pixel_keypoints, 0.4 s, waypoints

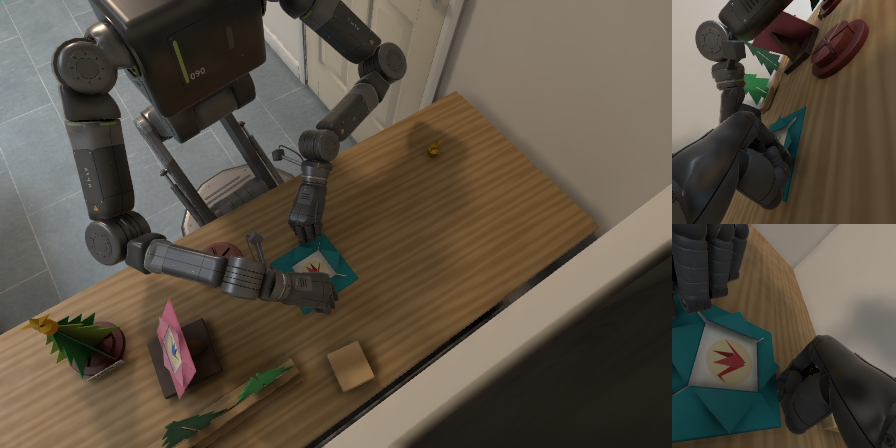R -31 168 942, 21 55 81, 97 -25 -7, 0, tips 21 44 80, 17 48 124, 6 44 74, -10 40 66, -22 38 60. L -70 36 1010, 11 76 64, 38 -62 68, 0, tips 21 -44 80, 17 -47 124, 6 -44 74, -10 -40 66, -22 -38 59. Camera 928, 2 -46 -89

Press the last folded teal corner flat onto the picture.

R460563442471605448480601448t500501499i500502501m500500501r500500501l500500500 L462467513473521514469529514t500500500i500497501m500500500r500500499l500500500
